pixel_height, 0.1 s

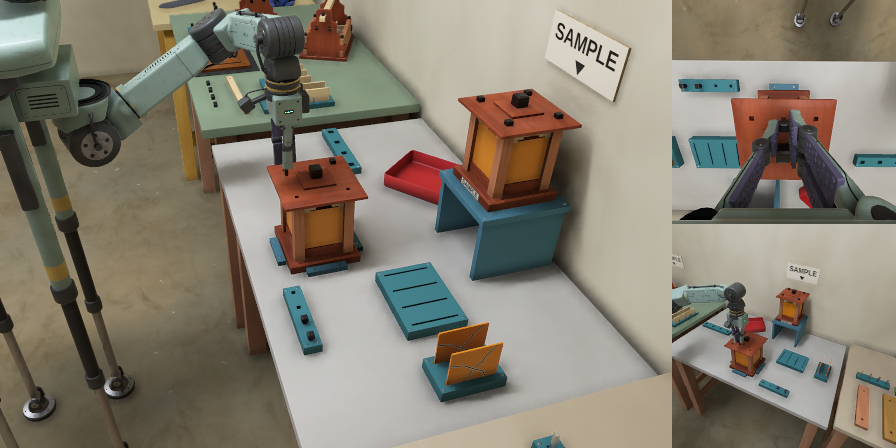R -90 622 1070, 1 100 0, -30 1 95, 12. Base. Camera 859, 1 59 81, 100 -2 0

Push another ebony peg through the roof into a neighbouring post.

R283150230501500500495 B500500500
